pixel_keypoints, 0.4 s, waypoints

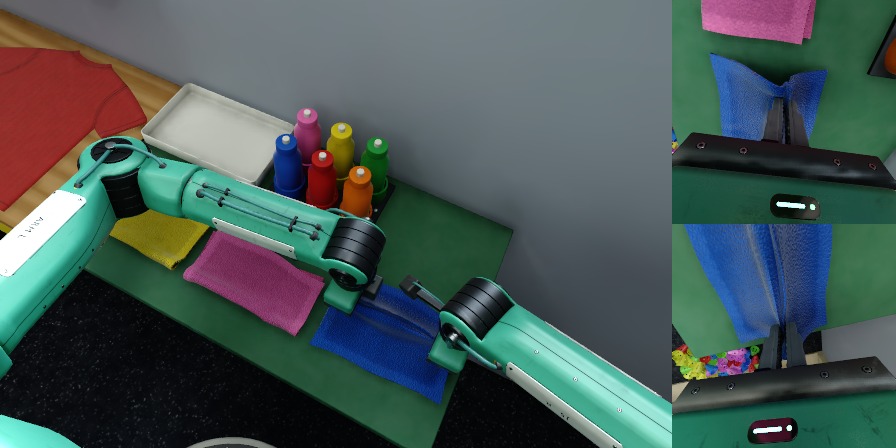R 180 200 781, 1 41 91, 47 -81 36, 7. L 29 123 821, 2 42 91, 47 -81 36, 5. Base. Camera 841, 4 -51 -86

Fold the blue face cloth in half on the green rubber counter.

R633629467614657478619639474 L522543469526566475520581479 B500500500
